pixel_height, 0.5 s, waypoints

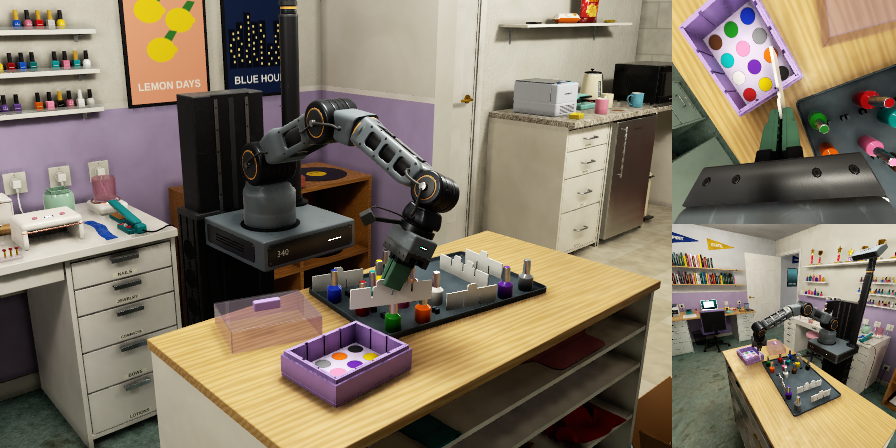R 105 483 1180, -42 89 -15, -35 -1 94, 3. Base. Camera 622, 0 30 95, 100 0 0

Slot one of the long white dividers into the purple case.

R358310126498459501498 B500500500
